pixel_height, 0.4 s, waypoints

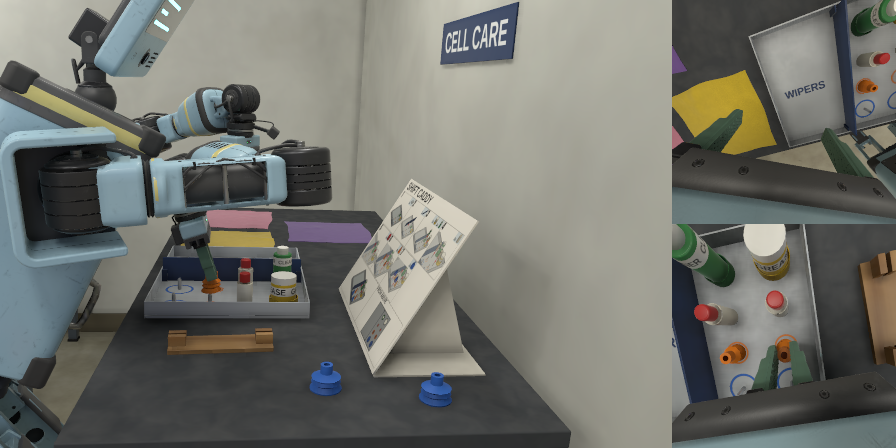R -233 383 1176, 30 95 6, 18 0 -98, 17. L -227 255 1500, 0 100 -1, -40 -1 -92, 110. Base. Camera 462, 1 22 97, 100 -5 0

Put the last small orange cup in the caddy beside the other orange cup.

R210273075500500500499 L239183207 B500500500
